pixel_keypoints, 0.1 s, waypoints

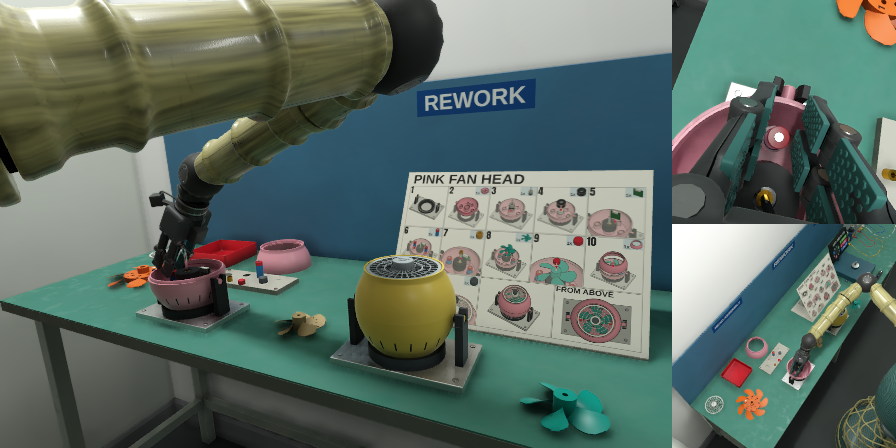R -357 81 940, -45 76 47, 49 -23 84, 24. Base. Camera 366, -7 -97 -21

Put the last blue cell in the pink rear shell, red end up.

R362466514337534514353526513
